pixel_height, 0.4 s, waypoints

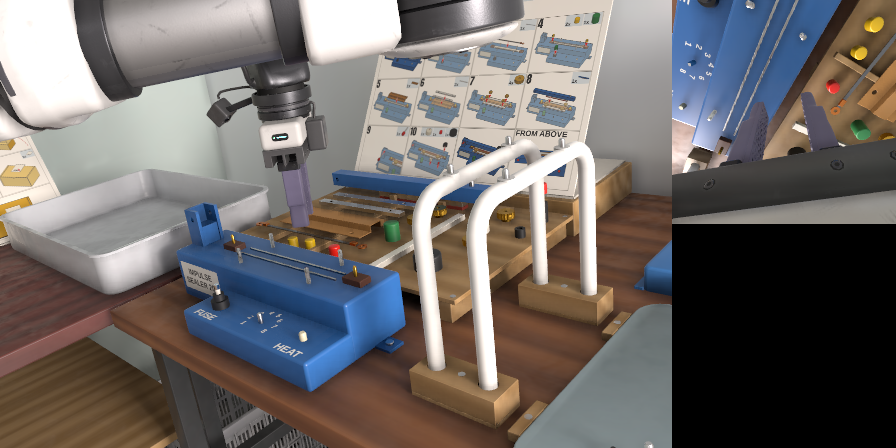R -80 237 735, -1 100 0, 7 0 100, 34. Base. Camera 328, -5 33 94, 99 15 0

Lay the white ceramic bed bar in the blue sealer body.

R371190092500437499500 B500500500
